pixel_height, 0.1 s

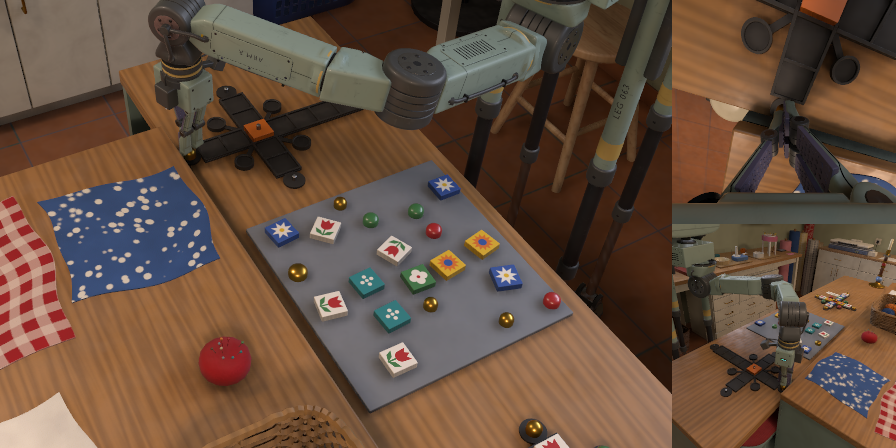R -199 1012 1141, 0 100 -1, 75 -1 -66, 0. Camera 1054, 4 73 69, 100 -5 0

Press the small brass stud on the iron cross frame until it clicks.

R188142037500500500501
